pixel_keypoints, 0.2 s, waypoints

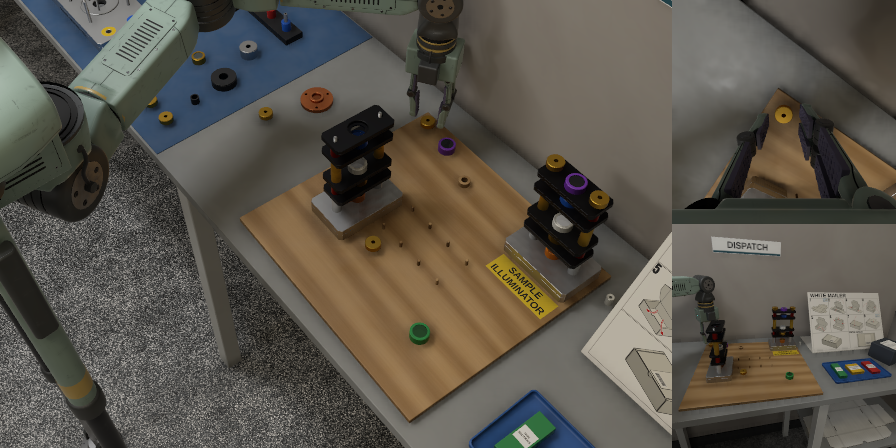R 161 -199 1469, 1 60 80, 94 26 -21, 39. Base. Camera 1909, -1 -60 -80

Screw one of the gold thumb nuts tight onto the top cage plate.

R596255507574327507607339507 B500500500
